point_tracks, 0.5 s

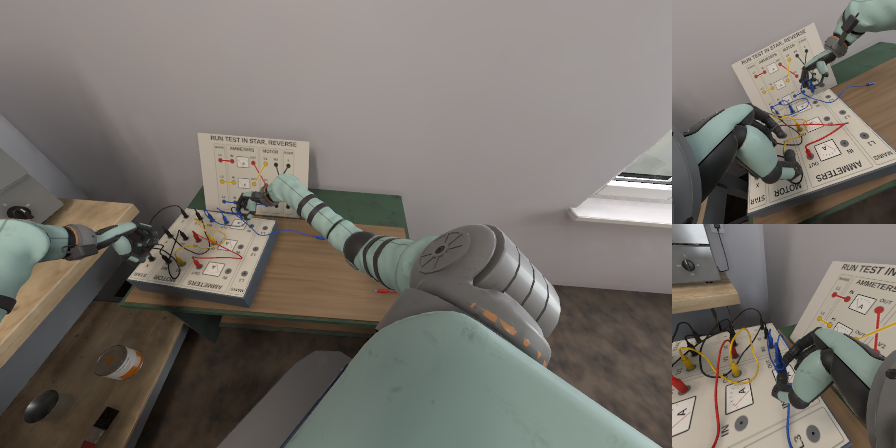R -308 -26 715, -57 79 23, -63 -60 49, 2, tips 10 27 90, 16 45 92, 6 38 53. L -426 62 525, 33 61 72, 4 75 -66, 11, tips 14 -22 90, 14 -57 92, 6 -36 62. Base. Head -46 46. Camera 698, 5 -66 -75
0: (257.1, 183.9, 0.688)
1: (240.1, 217.0, 0.710)
2: (237.2, 213.0, 0.721)
3: (0.010, 0.027, 0.090)
4: (0.016, 0.045, 0.092)
5: (0.006, 0.038, 0.053)
10: (97.4, 217.2, 0.438)
11: (149.9, 255.1, 0.515)
12: (156.5, 243.9, 0.535)
13: (0.014, -0.022, 0.090)
14: (0.014, -0.057, 0.092)
15: (0.006, -0.036, 0.062)
base: (0.000, 0.000, 0.000)
head: (-0.810, 0.802)

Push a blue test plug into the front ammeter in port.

0: (265.7, 190.2, 0.737)
1: (247.1, 220.1, 0.754)
2: (244.6, 216.5, 0.764)
3: (0.013, 0.036, 0.086)
4: (0.018, 0.035, 0.085)
10: (97.0, 217.4, 0.438)
11: (149.6, 255.3, 0.515)
12: (156.2, 244.1, 0.535)
14: (0.014, -0.056, 0.091)
15: (0.006, -0.037, 0.063)
head: (-0.808, 0.801)
